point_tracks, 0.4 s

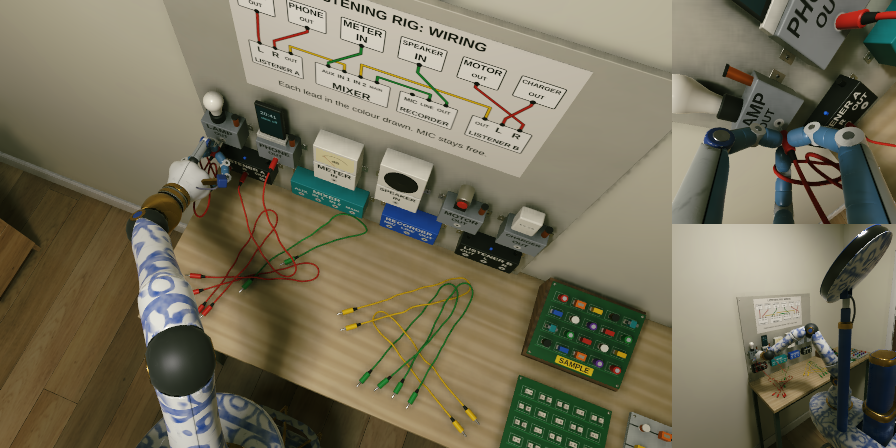R -255 -157 1183, 35 -66 66, -16 65 74, 9, tips 0 -11 133, 11 6 133, -12 6 134. Base. Camera 1282, 1 -38 -93
0: (184.7, 183.8, 1.104)
1: (214.7, 143.7, 1.173)
2: (214.7, 154.0, 1.194)
3: (0.000, -0.011, 0.133)
4: (0.011, 0.006, 0.133)
5: (-0.012, 0.006, 0.134)
base: (0.000, 0.000, 0.000)

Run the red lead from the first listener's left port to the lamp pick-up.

0: (186.4, 181.3, 1.106)
1: (216.2, 142.6, 1.177)
2: (216.2, 149.7, 1.192)
4: (0.004, 0.005, 0.129)
5: (-0.004, 0.003, 0.128)
